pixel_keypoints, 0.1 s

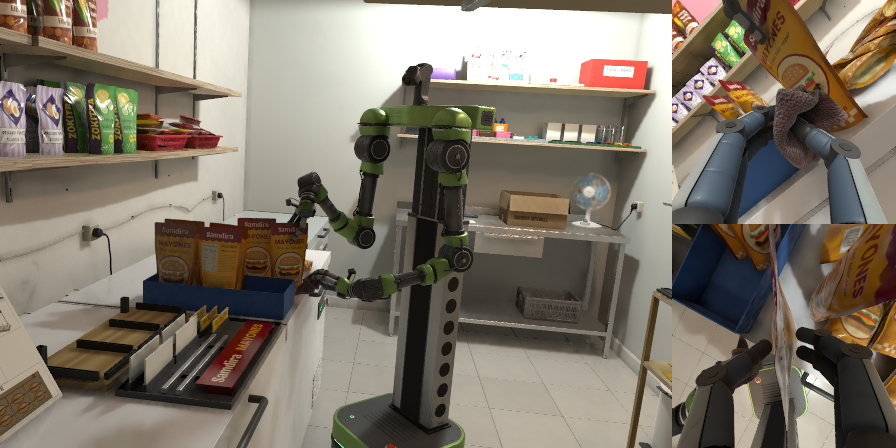R -171 48 2057, -43 90 -3, -44 -18 88, 26, tips 0 -22 146, 12 21 147, -12 21 147. L -73 200 1990, -91 -32 27, 3 60 80, 0, tips 0 11 145, 12 -7 147, -12 -6 147. Base. Camera 1477, 6 -98 -17

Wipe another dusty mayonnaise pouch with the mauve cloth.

R469476500457519503454515498t500505500i500495500m500495500 L509594500480579498479577502t500479489i500520490m500519491 B500500500
